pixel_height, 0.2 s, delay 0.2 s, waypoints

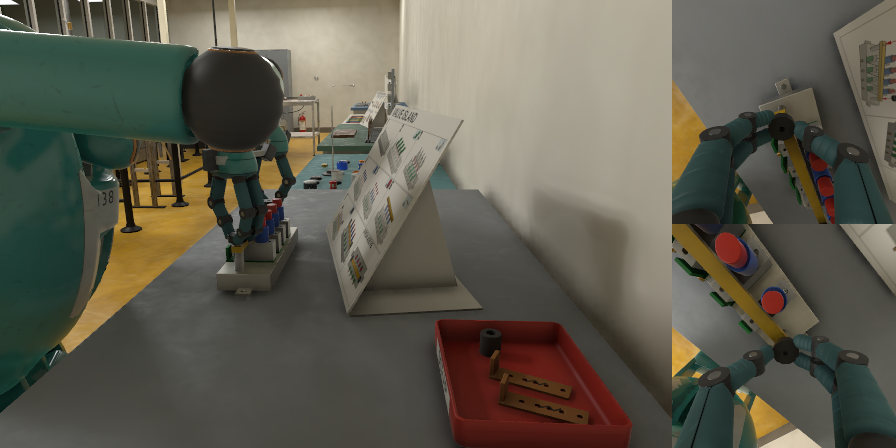R -159 226 779, 0 100 0, 74 0 -67, 19, tips 0 -18 145, 12 18 146, -12 18 146. L -135 228 1010, 1 100 -1, 89 -1 -46, 20, tips 0 18 145, 12 -18 147, -12 -19 146. Base. Camera 317, 0 27 96, 100 2 0

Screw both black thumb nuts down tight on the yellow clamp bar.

R235230092500497500486t500504499i500497499m500497499 L269198091500497500485t500497499i500502499m500502499 B500500500
